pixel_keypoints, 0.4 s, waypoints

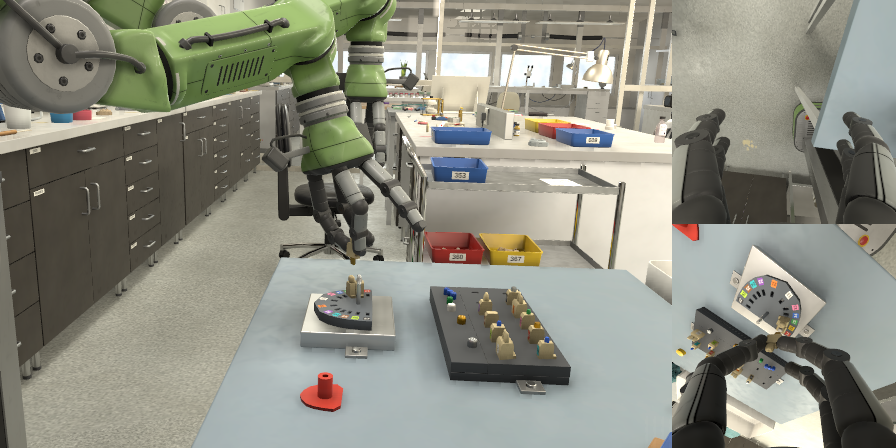R 28 19 786, 27 95 13, -51 3 86, 9, tips 18 -24 147, 18 1 141, -18 8 146, -18 -99 132. L 46 -120 1099, -2 97 24, 9 24 -97, 126, tips 18 74 147, 18 -74 147, -18 -74 147, -18 74 147. Base. Camera 298, 2 -97 -24

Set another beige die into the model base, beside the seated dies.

R489407508518548507512549498t500509497i500490494m500500500r500500500 L528287500 B500500500
